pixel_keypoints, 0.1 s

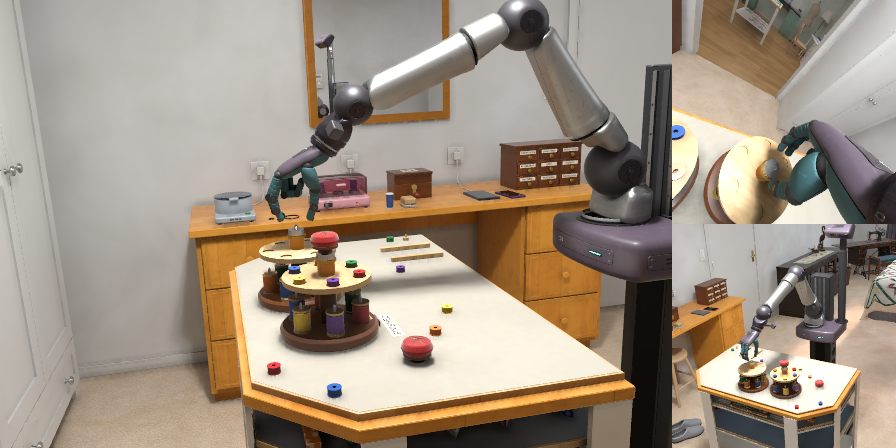R -79 -20 1181, 1 97 23, -100 -1 8, 42, tips 15 18 125, 23 75 126, 6 75 126, -10 40 66, -22 39 59. Base. Camera 432, -5 -97 -23

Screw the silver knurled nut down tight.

R457393500472485500444484500t500502500i500498500m500499500r500500500l500500500 B500500500
